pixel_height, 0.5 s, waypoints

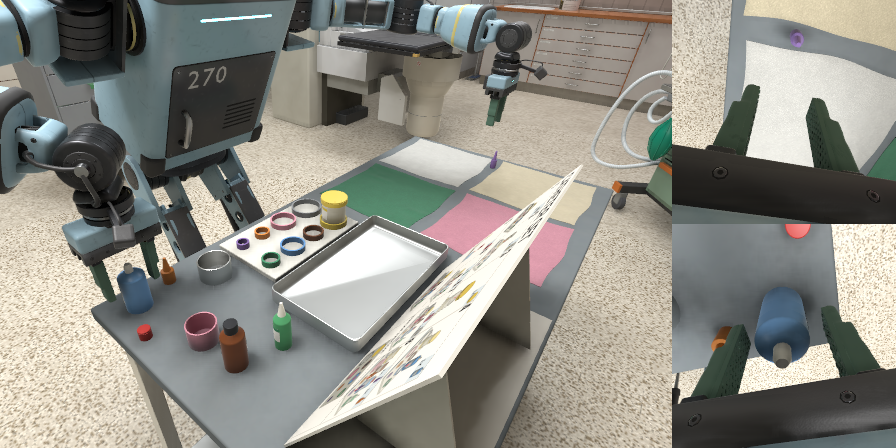R -308 417 472, -1 100 0, -63 0 -78, 60. L 449 337 1084, 0 100 0, -63 0 -78, 40. Base. Camera 472, 1 54 84, 100 -3 0

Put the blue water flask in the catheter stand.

R132285046500501500500 L493118136501499500500 B500500500
